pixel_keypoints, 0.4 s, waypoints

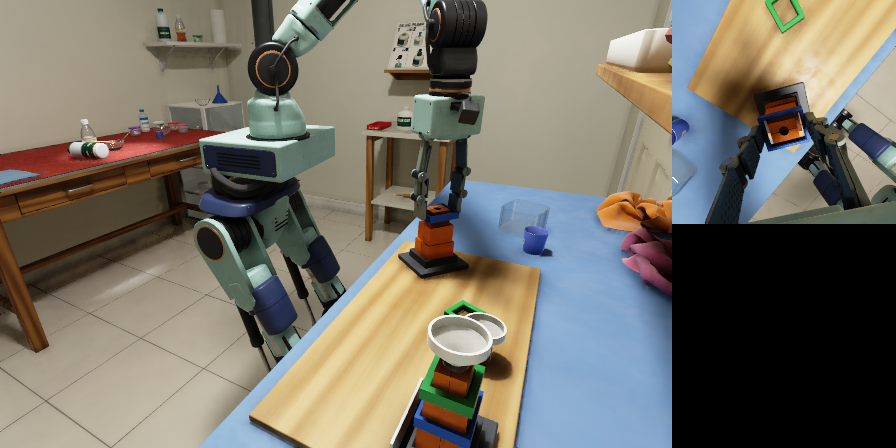R 179 -35 679, 1 92 40, -94 15 -32, 58. Camera 369, -2 -92 -39

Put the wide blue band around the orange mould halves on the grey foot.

R607370503617468500583476506
